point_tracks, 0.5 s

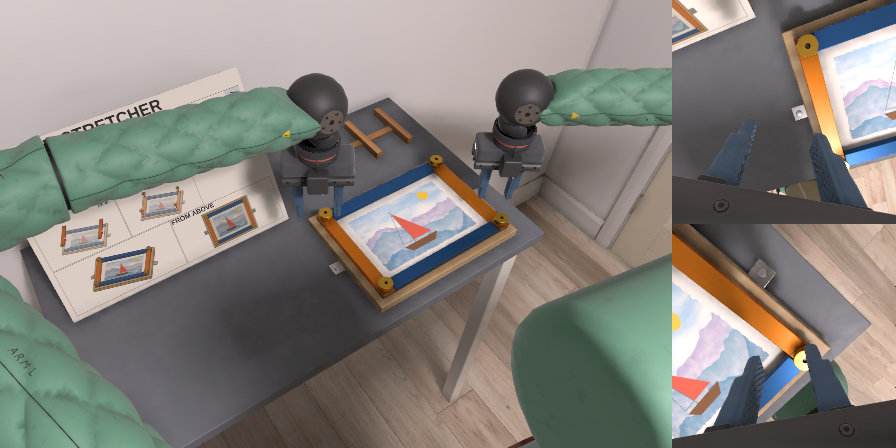R 293 -61 1041, 0 65 76, 100 4 -3, 38. L -28 -27 938, -1 65 76, 100 -1 2, 50. Base. Camera 1640, 1 -65 -76
0: (510.0, 140.1, 0.950)
1: (478.6, 189.2, 1.042)
2: (510.2, 190.5, 1.040)
10: (316.5, 152.8, 0.847)
11: (338.9, 206.5, 0.938)
12: (296.8, 207.0, 0.937)
base: (0.000, 0.000, 0.000)

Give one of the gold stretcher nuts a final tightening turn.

0: (490.0, 124.5, 0.976)
1: (470.6, 183.6, 1.051)
2: (482.1, 165.2, 1.083)
10: (316.8, 152.8, 0.846)
11: (339.2, 206.6, 0.937)
12: (297.0, 207.0, 0.936)
